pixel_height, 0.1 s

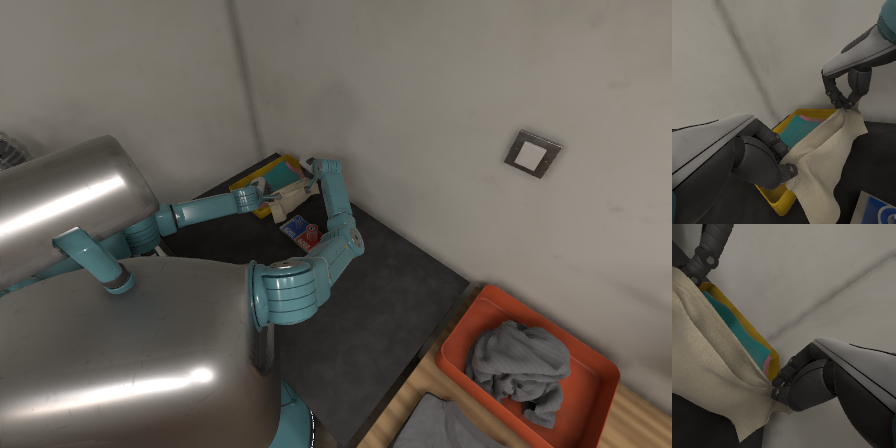R -97 792 916, -4 93 37, -57 -33 75, 0, tips 15 41 124, 21 54 126, 4 54 124. L -225 794 798, 26 91 31, 31 23 -92, 0, tips 16 -39 123, 22 -52 125, 4 -52 124. Base. Camera 903, 1 76 65, 100 -1 0

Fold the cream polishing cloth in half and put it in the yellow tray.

R307174109500500500500t501509497i500494497m500499499 L270196107500500500500t501492497i499506498m500501499 B531520500
